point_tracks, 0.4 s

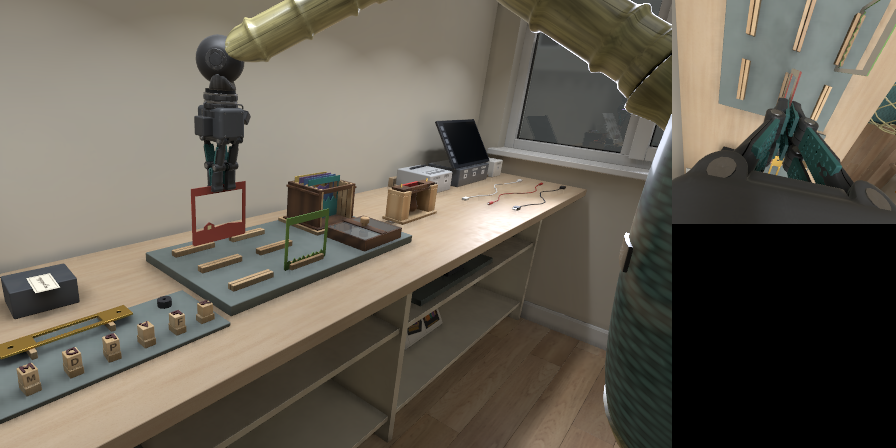R -230 -85 889, -7 95 31, 75 26 -61, 1. Camera 424, 7 -95 -32
0: (220.0, 120.1, 0.851)
1: (217.6, 179.8, 0.896)
2: (223.7, 181.9, 0.883)

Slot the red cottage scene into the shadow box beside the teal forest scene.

0: (234.6, 74.8, 0.857)
1: (232.0, 136.5, 0.901)
2: (237.9, 137.8, 0.889)
